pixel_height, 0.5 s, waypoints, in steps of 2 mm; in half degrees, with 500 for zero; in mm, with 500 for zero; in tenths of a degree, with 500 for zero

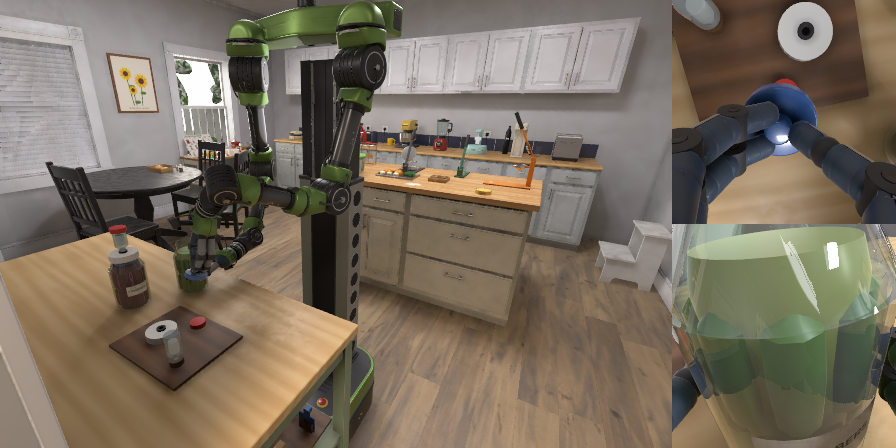R -469 508 932, -86 17 -48, -49 0 87, 84, tips 0 -48 145, 12 52 147, -12 53 147. L -352 392 742, -21 96 -18, -67 -1 74, 7, tips 0 11 145, 12 -12 146, -12 -13 146. Base. Camera 1438, 0 35 94, 100 -1 0

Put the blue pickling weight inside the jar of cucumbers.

R188269465500500500485t500512500i500492501m500489500 L186232547502517495493t500490496i500508496m500508497 B500500500
